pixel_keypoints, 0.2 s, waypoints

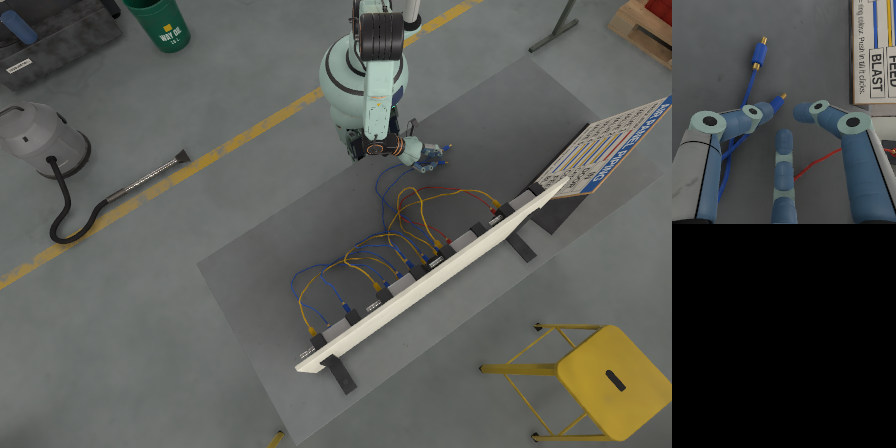R 332 -222 1339, 86 15 49, 29 64 -71, 22, tips 0 -20 146, 16 9 146, -16 9 146. Base. Camera 2083, -8 -36 -93

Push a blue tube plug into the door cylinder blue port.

R563389500588396503594408497t500498500i503502500m496502501 B500500500
